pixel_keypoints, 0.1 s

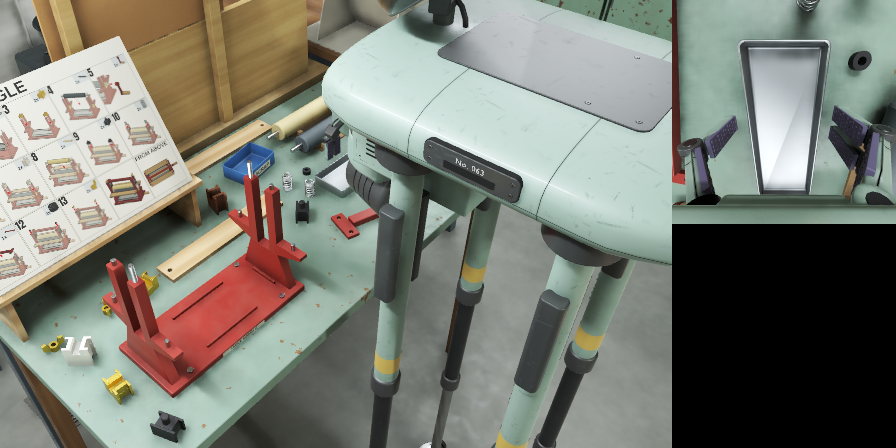R 39 -137 1488, 0 74 67, -75 -44 49, 111. Base. Camera 928, 0 -74 -67

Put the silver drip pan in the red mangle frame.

R516347502537430502495396502 B500500500
